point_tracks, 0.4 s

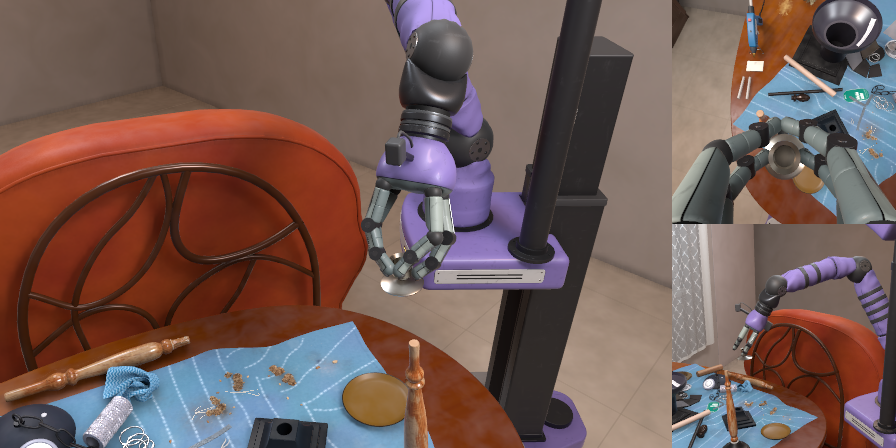R 73 48 692, -19 98 3, -89 -18 41, 0, tips 18 -9 146, 18 4 146, -18 20 147, -18 -20 147. Camera 769, 1 -86 -51
0: (416.7, 163.4, 0.688)
1: (405.1, 265.7, 0.687)
2: (389.2, 262.1, 0.696)
3: (0.018, -0.009, 0.146)
4: (0.018, 0.004, 0.146)
5: (-0.018, 0.020, 0.147)
6: (-0.018, -0.020, 0.147)

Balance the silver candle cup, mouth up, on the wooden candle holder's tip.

0: (448.7, 169.7, 0.678)
1: (437.7, 273.7, 0.677)
2: (421.0, 270.1, 0.685)
3: (0.018, -0.006, 0.145)
4: (0.018, 0.000, 0.144)
5: (-0.018, 0.015, 0.145)
6: (-0.018, -0.015, 0.145)
